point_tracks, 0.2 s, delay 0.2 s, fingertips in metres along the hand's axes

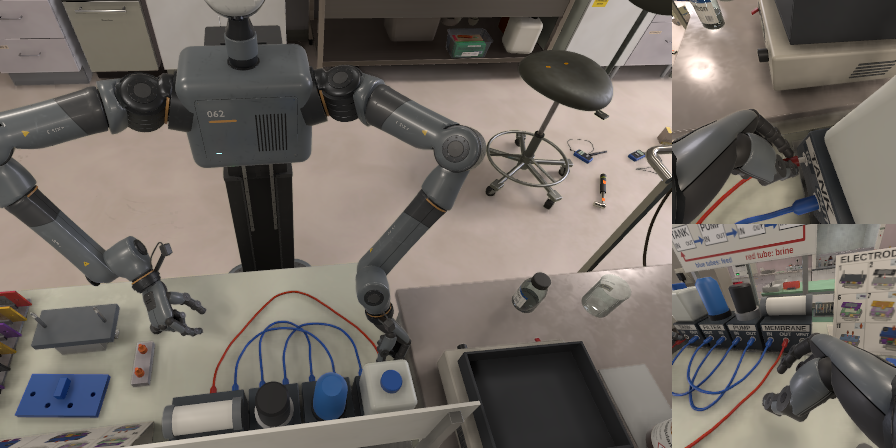R -337 235 1048, 63 45 63, 5 79 -62, 19, tips 26 20 124, 26 72 125, 6 40 65, -13 38 59. L 119 342 1052, -30 93 23, -84 -14 -52, 0, tips 20 -33 125, 24 -57 125, 6 -40 65, -13 -38 59. Base. Camera 1937, 6 -62 -78
0: (150.4, 303.7, 0.972)
1: (196.3, 313.0, 1.060)
2: (193.9, 328.2, 1.036)
3 thumb: (0.026, 0.020, 0.124)
4 index: (0.026, 0.072, 0.125)
5 middle: (0.006, 0.040, 0.065)
6 ring: (-0.013, 0.038, 0.059)
10: (400.7, 321.1, 1.025)
11: (381.0, 364.8, 1.047)
12: (387.5, 364.6, 1.057)
13 thumb: (0.020, -0.033, 0.125)
14 index: (0.024, -0.057, 0.125)
15 middle: (0.006, -0.040, 0.065)
16 ring: (-0.013, -0.038, 0.059)
base: (0.000, 0.000, 0.000)

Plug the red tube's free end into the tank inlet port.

0: (150.4, 304.1, 0.972)
1: (196.3, 313.3, 1.060)
2: (193.9, 328.5, 1.036)
10: (400.4, 322.3, 1.024)
11: (380.8, 366.0, 1.046)
12: (387.2, 365.8, 1.056)
13 thumb: (0.022, -0.037, 0.124)
14 index: (0.024, -0.052, 0.124)
16 ring: (-0.013, -0.038, 0.060)
base: (0.000, 0.000, -0.001)
